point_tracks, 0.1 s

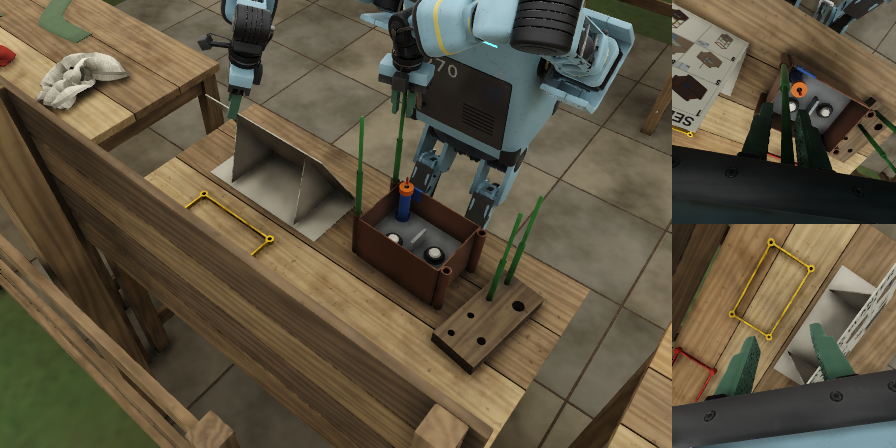R -235 -272 1287, -31 63 71, -8 -76 64, 53. L 153 -264 1298, 0 66 75, 90 33 -30, 23. Base. Camera 1195, 0 -65 -76
0: (242.1, 60.0, 1.201)
1: (231.4, 114.2, 1.263)
2: (232.5, 94.1, 1.310)
10: (406.2, 63.0, 1.208)
11: (410.3, 111.0, 1.292)
12: (392.8, 105.9, 1.304)
base: (0.000, 0.000, 0.000)

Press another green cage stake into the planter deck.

0: (242.1, 60.1, 1.201)
1: (231.5, 114.2, 1.264)
2: (232.5, 94.1, 1.310)
10: (406.1, 62.9, 1.208)
11: (410.4, 111.0, 1.292)
12: (392.6, 105.9, 1.305)
